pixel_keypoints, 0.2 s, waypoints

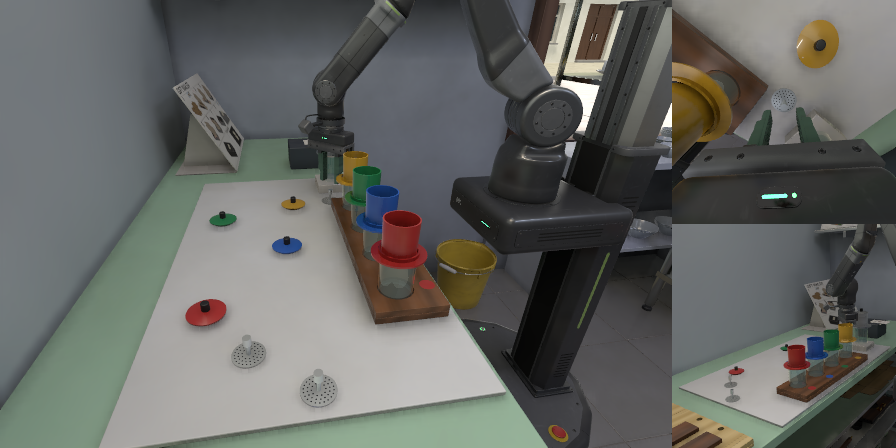R -14 -122 957, -1 89 46, -82 -27 51, 34. Base. Camera 409, 1 -89 -46

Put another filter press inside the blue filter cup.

R494367505 B500500500
